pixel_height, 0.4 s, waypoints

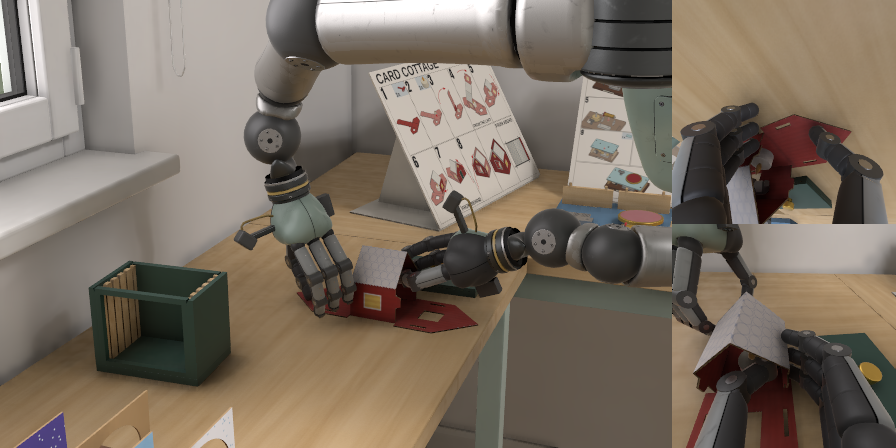R 95 509 1286, -79 40 47, 46 -13 88, 0, tips 0 -6 144, 23 6 146, 0 8 147, -23 6 146. L -27 523 1249, 26 96 -5, -46 17 87, 56, tips 0 38 145, 23 -36 147, 0 -36 147, -23 -36 146. Base. Camera 550, 0 32 95, 100 1 0

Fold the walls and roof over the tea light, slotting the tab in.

R404275038500500499501t500504498i500499499m500496498r500499499 L320299020497500499499t500501500i500500500m500499500r500502500 B500500500
